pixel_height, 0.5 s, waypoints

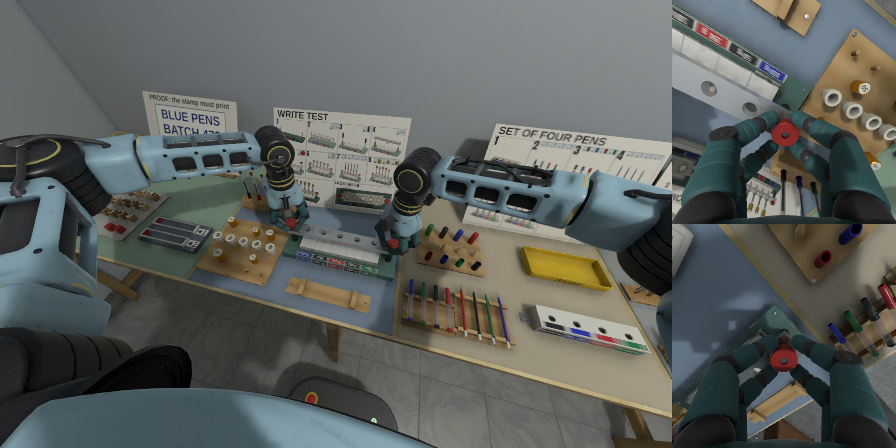R 145 465 324, 0 100 0, 55 0 -83, 12, tips 18 -14 131, 19 15 131, -19 14 131, -19 -14 131. L -121 462 396, 0 100 0, -97 0 -25, 11, tips 19 14 131, 19 -13 131, -19 -14 131, -19 14 131. Base. Head 15 50. Camera 567, 0 77 64, 100 0 0

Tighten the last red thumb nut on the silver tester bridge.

R393243102500575500491t500502500i500493501m500499500r500501500 L290220104500576500499t500500500i500501499m500509500r500498500 B500500500 E500500
